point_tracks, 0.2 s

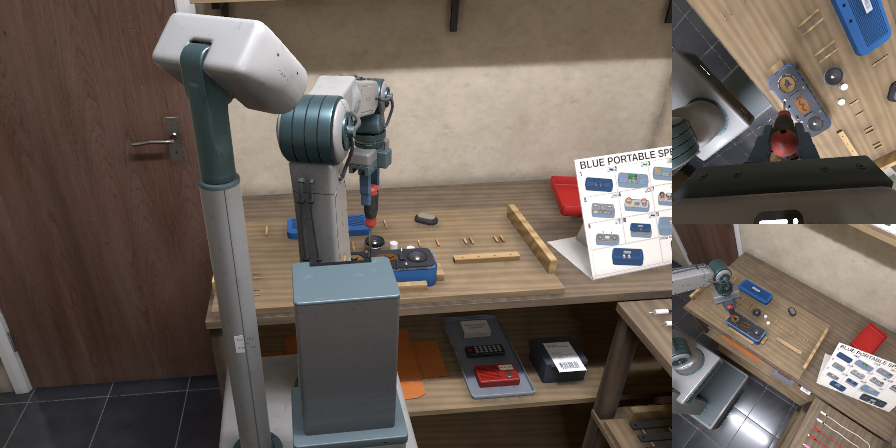R 75 -62 1230, 4 88 47, 46 -44 77, 31. Base. Camera 820, -2 -87 -49
0: (368.4, 143.7, 1.173)
1: (364.0, 199.8, 1.210)
2: (373.5, 190.6, 1.250)
base: (0.000, 0.000, 0.000)

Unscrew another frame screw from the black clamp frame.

0: (368.8, 144.8, 1.176)
1: (365.9, 197.4, 1.227)
2: (372.4, 194.7, 1.238)
